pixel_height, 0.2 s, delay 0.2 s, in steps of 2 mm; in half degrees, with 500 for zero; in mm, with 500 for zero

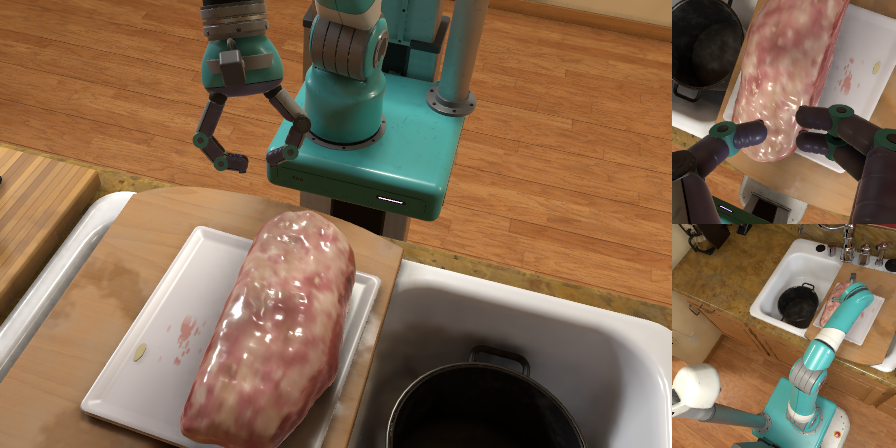R -52 464 501, 16 85 -50, -99 11 -13, 17, tips 0 -18 108, 10 14 109, -10 14 109. Camera 1609, 4 73 68, 100 -5 0

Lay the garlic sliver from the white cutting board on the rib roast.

R190190567510531510498t500503500i500501499m500501499
